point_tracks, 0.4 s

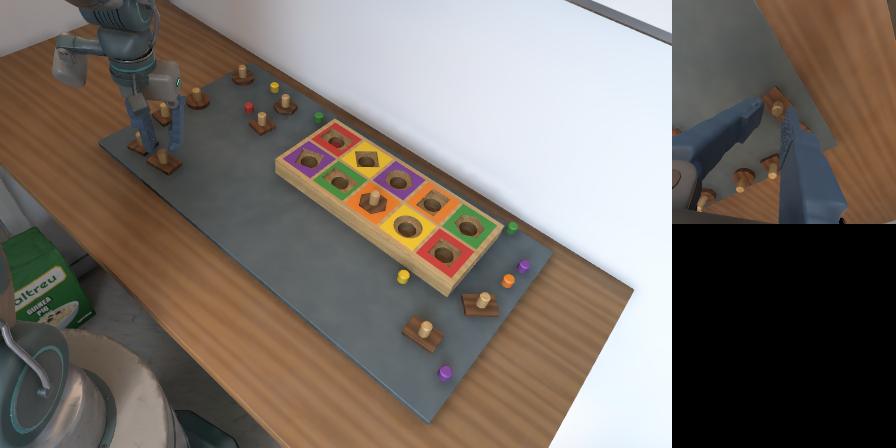R -310 -140 841, -9 63 77, -100 -7 -6, 26. Base. Camera 659, 9 -62 -78
0: (137.2, 80.4, 0.749)
1: (166.6, 141.5, 0.843)
2: (138.8, 139.5, 0.840)
base: (0.000, 0.000, 0.000)

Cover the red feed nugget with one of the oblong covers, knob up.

0: (141.4, 94.9, 0.769)
1: (169.6, 153.0, 0.863)
2: (142.6, 151.0, 0.860)
